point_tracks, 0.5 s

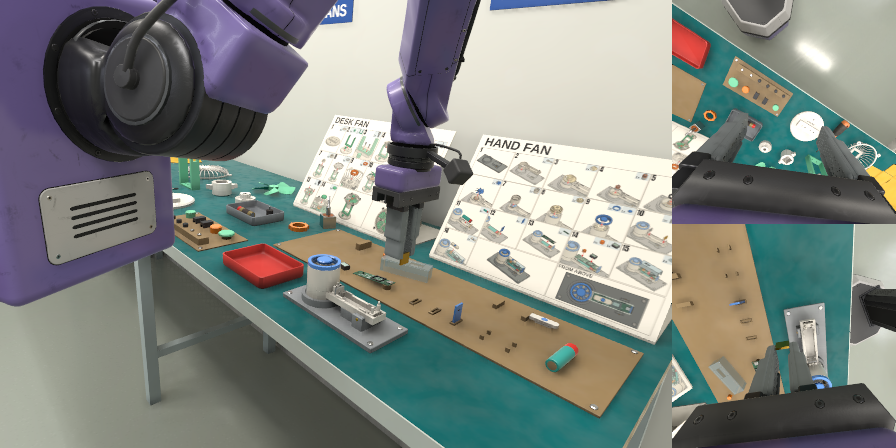R 95 35 628, -7 95 30, -73 16 -67, 17. L -405 -313 917, -7 95 31, -90 -19 38, 94. Base. Camera 342, 6 -95 -31
0: (409.0, 166.4, 0.591)
1: (406.7, 243.9, 0.640)
2: (391.1, 248.8, 0.615)
10: (144.7, 18.6, 0.880)
11: (129.9, 77.8, 0.939)
12: (168.5, 80.8, 0.895)
base: (0.000, 0.000, 0.000)

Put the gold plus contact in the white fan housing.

0: (379.5, 179.3, 0.571)
1: (377.9, 258.8, 0.617)
2: (364.7, 263.2, 0.599)
10: (144.2, 18.6, 0.880)
11: (129.6, 77.8, 0.939)
12: (168.1, 80.7, 0.895)
